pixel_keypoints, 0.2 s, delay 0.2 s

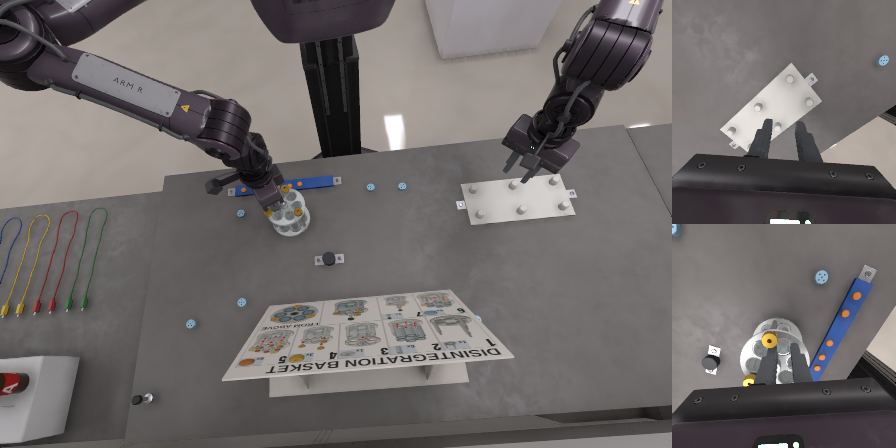R -149 -50 795, 9 40 91, -48 -79 39, 17. L 381 -110 703, 9 39 92, -74 -59 32, 30. Base. Camera 790, -9 -39 -92

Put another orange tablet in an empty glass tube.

R419416467 L707367500 B500500500
